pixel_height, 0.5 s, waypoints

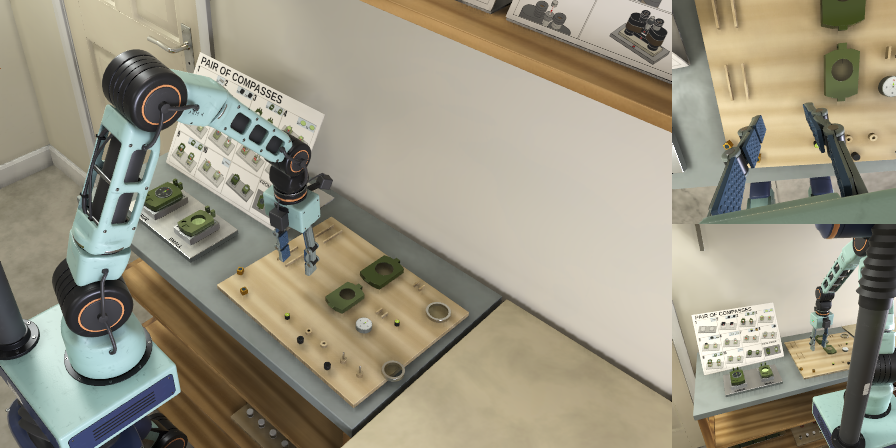R -58 1051 1110, 5 100 7, 81 0 -59, 56. Base. Camera 1147, 1 65 76, 100 -2 0

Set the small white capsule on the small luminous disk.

R362301084493526506500 B500500500
